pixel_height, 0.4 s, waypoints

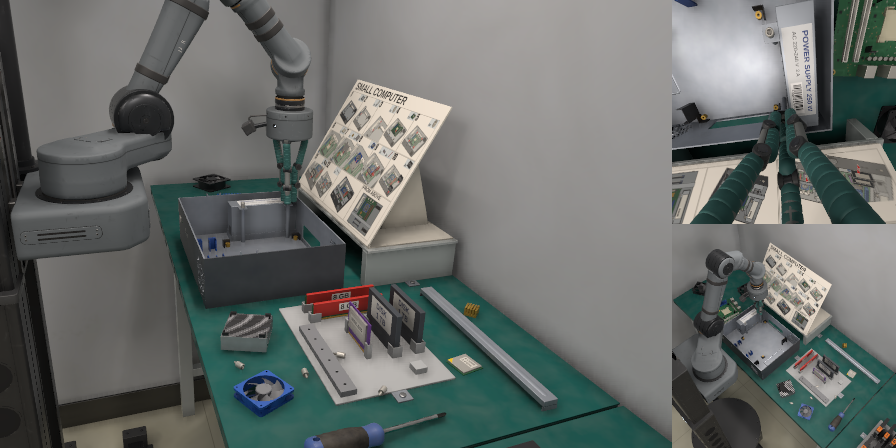R -88 390 1195, 0 100 0, -83 0 56, 8. Base. Camera 491, 2 35 94, 100 -5 0

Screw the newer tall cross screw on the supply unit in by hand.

R287196102500604500498 B500500500
